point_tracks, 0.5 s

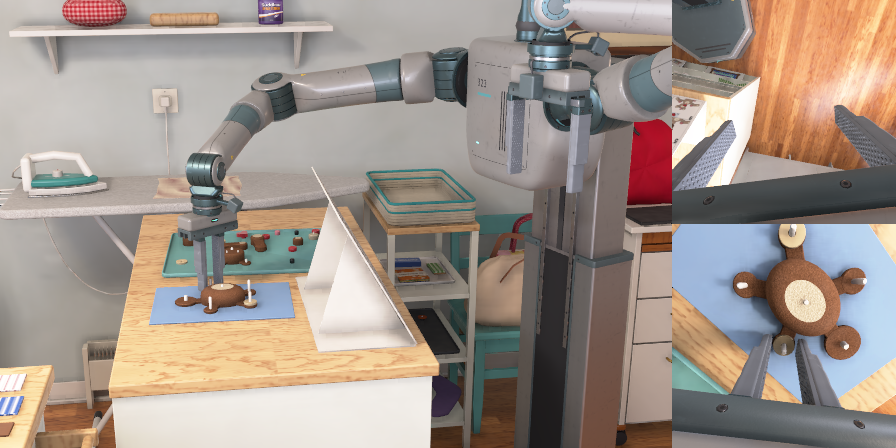R -278 132 2040, 0 96 28, -71 20 -67, 32. L 322 -76 1428, 1 96 29, 48 25 -84, 128. Base. Camera 736, -1 -96 -29
0: (207.4, 230.9, 2.006)
1: (219.0, 279.8, 2.057)
2: (200.3, 285.5, 2.022)
10: (546.9, 96.8, 1.394)
11: (575.8, 184.1, 1.366)
12: (511.5, 164.5, 1.490)
base: (0.000, 0.000, 0.000)

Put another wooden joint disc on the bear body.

0: (207.0, 225.1, 2.001)
1: (220.1, 273.9, 2.056)
2: (198.4, 280.4, 2.016)
10: (546.9, 96.7, 1.394)
11: (575.7, 183.9, 1.366)
12: (511.4, 164.4, 1.491)
